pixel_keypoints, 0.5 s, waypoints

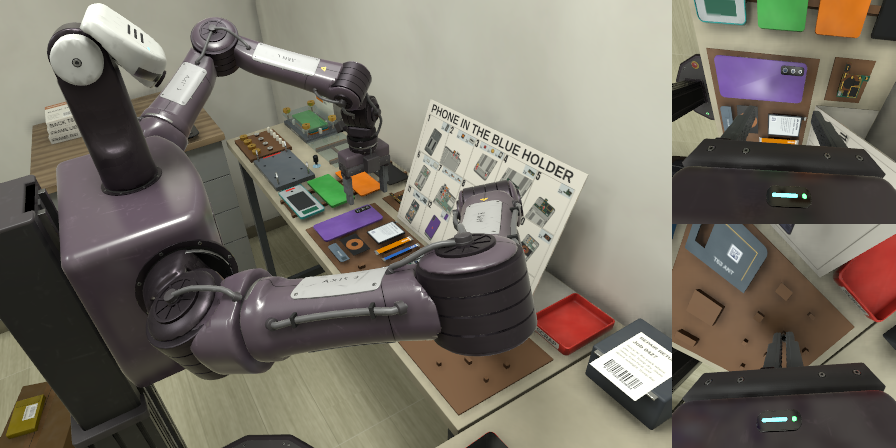R 270 204 855, 12 80 58, 94 9 -32, 6. L 74 -75 1161, 11 81 58, 89 -35 31, 81. Base. Camera 723, -11 -80 -58

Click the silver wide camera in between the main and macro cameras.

R643563527630636526647639524 L526385500 B500500500
